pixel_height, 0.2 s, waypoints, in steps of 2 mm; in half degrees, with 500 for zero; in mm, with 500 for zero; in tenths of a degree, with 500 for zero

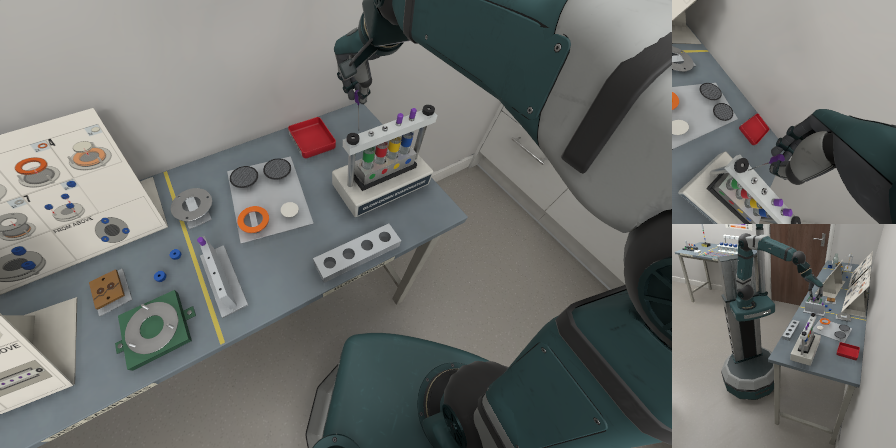R 41 350 496, 16 98 9, -51 0 86, 5, tips 14 36 124, 24 56 126, 7 55 125. Base. Camera 1462, 0 85 53, 100 0 0

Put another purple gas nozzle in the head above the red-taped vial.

R393086549500516499495t501508497i499495498m500498500 B500500500
